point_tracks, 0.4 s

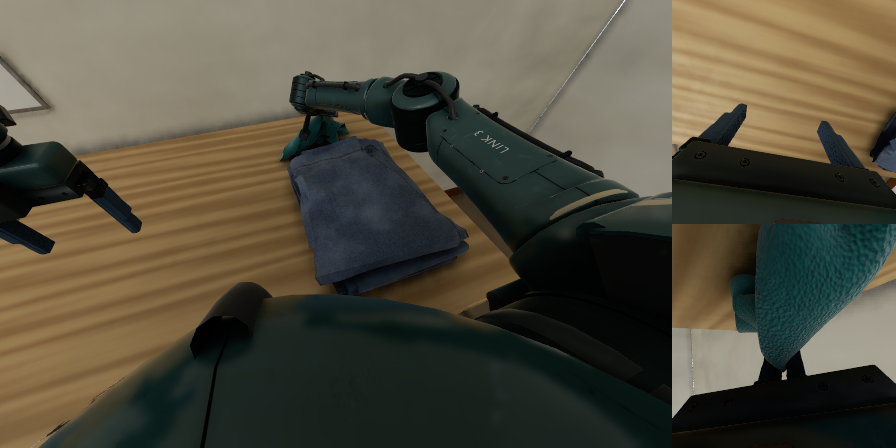R -31 -352 700, 19 -28 94, -97 -17 14, 7. L -349 13 315, 0 62 78, 94 -26 20, 100. Base. Head -20 52. Camera 1238, 0 -62 -79
0: (314.5, 101.9, 0.587)
1: (329.3, 111.0, 0.698)
2: (320.8, 110.1, 0.702)
10: (-18.8, 160.4, 0.221)
11: (134.6, 221.2, 0.327)
12: (35.0, 243.7, 0.303)
base: (0.000, 0.000, 0.000)
head: (-0.350, 0.907)

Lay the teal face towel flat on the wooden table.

0: (305.5, 76.1, 0.525)
1: (323.1, 90.5, 0.636)
2: (314.4, 89.7, 0.639)
10: (-19.0, 160.5, 0.221)
11: (134.6, 221.3, 0.327)
12: (34.9, 243.8, 0.303)
